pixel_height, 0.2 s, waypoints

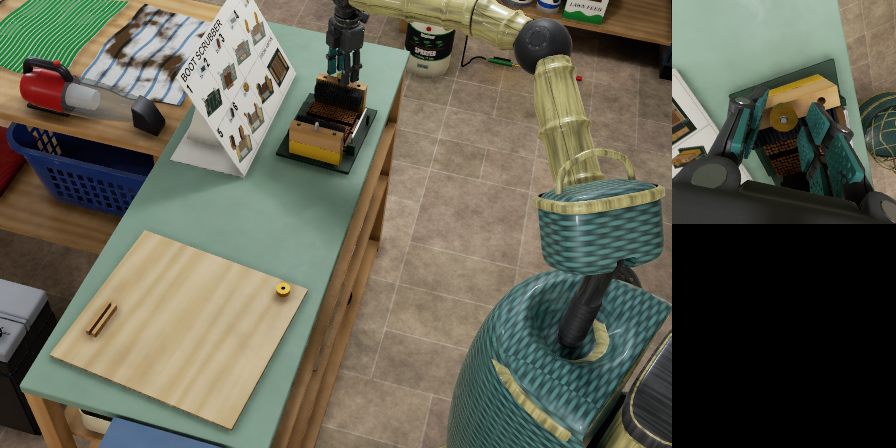R 89 1288 1663, 0 100 -1, 59 -1 -81, 44. Camera 1417, 4 75 66, 100 -5 0

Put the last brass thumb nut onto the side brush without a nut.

R342065154501495500500
